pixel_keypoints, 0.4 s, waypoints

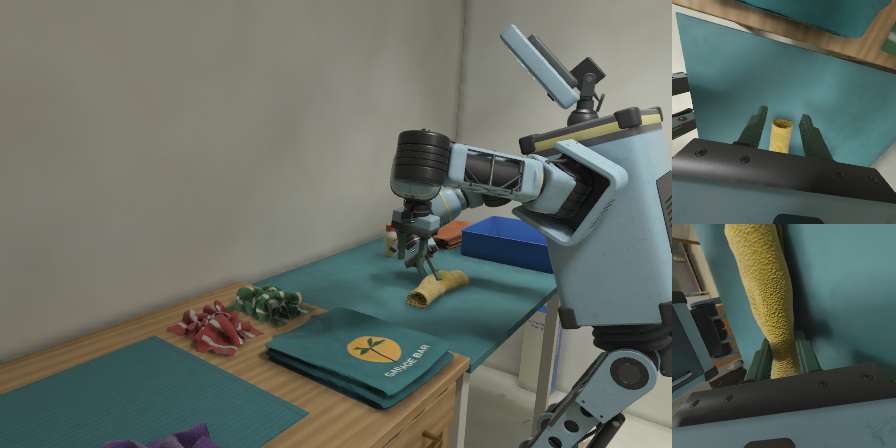R 301 173 1611, 38 84 -38, -58 54 61, 31. L 192 87 1334, -7 94 33, -78 -26 57, 46. Base. Camera 1381, 2 -97 -24

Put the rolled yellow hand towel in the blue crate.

R578519498599565499585576503 L579483500 B500500500
